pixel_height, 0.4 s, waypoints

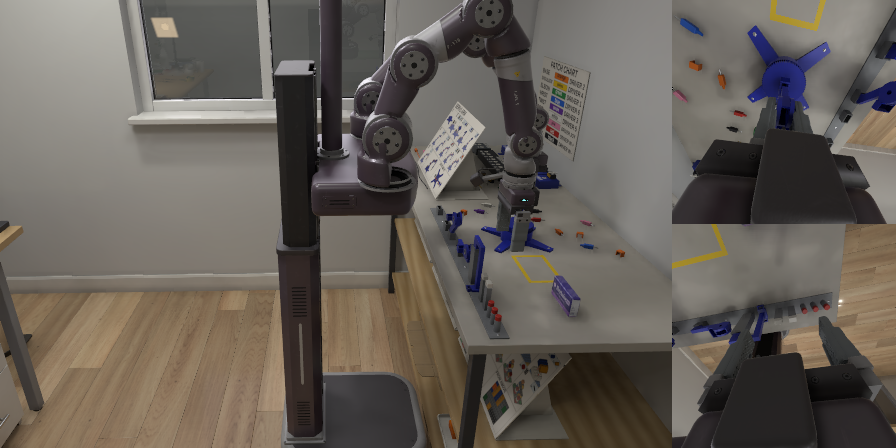R 393 534 1081, 0 100 0, 2 0 -100, 94. L 543 573 1439, 0 100 -1, -100 0 -2, 23. Base. Camera 725, 0 42 91, 100 1 0

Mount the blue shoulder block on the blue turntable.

R509235191 L521196142500500500477 B500500500
